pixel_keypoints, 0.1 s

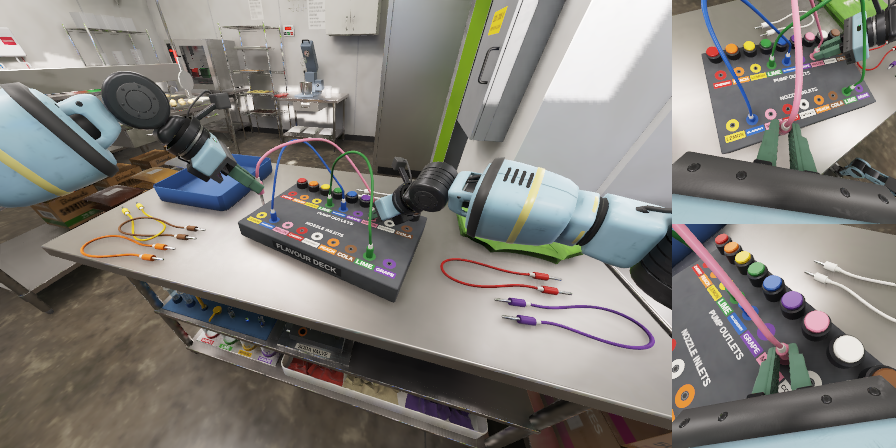R 107 -26 607, -36 20 91, 86 -32 40, 14. L -169 -83 468, 54 42 73, 51 52 -68, 14. Base. Head 0 37. Camera 1285, 0 -80 -60

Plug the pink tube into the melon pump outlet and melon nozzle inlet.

R566463498531488493546479505 L362382500420443510418437490 B500500500 E499500
